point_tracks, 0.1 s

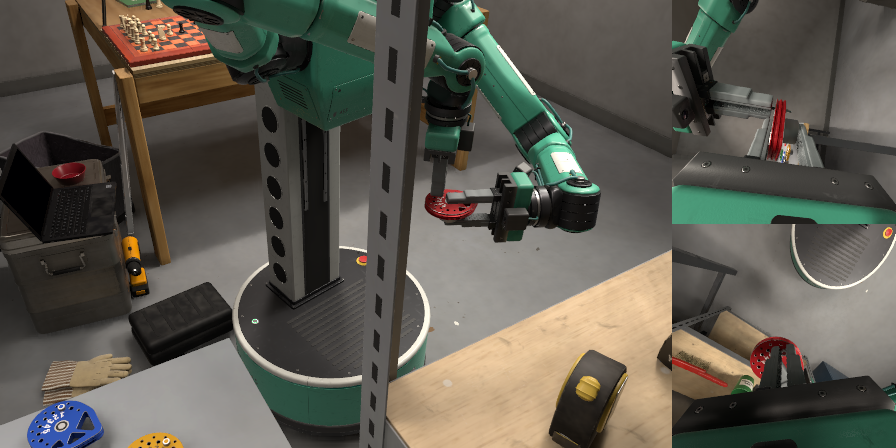R 169 -62 979, 0 82 57, 26 -55 79, 8. L 193 -25 982, -100 3 -5, 0 82 58, 32. Camera 666, 0 -82 -58
0: (445.1, 118.2, 0.910)
1: (436.1, 189.4, 0.968)
2: (438.2, 181.0, 0.990)
10: (522.7, 206.1, 0.987)
11: (449.6, 220.9, 0.996)
12: (453.2, 195.0, 0.967)

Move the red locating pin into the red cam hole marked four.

0: (445.8, 112.0, 0.904)
1: (437.1, 182.9, 0.964)
2: (438.6, 176.9, 0.980)
10: (522.8, 206.7, 0.988)
11: (450.8, 214.0, 0.988)
12: (452.1, 204.0, 0.977)
